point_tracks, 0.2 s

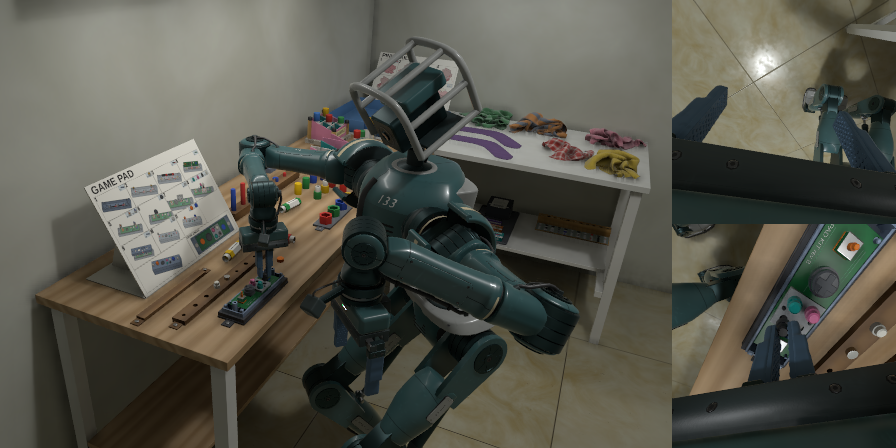R -177 117 1487, -4 89 45, -94 13 -33, 10. L 30 213 931, -5 90 44, -37 -43 82, 110. Base. Camera 838, 5 -90 -44
0: (262.4, 227.2, 1.433)
1: (269.2, 269.4, 1.492)
2: (257.3, 271.2, 1.482)
10: (359.3, 295.3, 0.877)
11: (338.6, 336.2, 0.984)
12: (372.1, 388.0, 0.877)
base: (0.000, 0.000, 0.000)

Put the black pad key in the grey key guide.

0: (262.5, 227.6, 1.433)
1: (268.3, 269.9, 1.492)
2: (257.9, 271.5, 1.483)
10: (359.3, 295.1, 0.878)
11: (338.6, 336.0, 0.984)
12: (372.1, 387.9, 0.877)
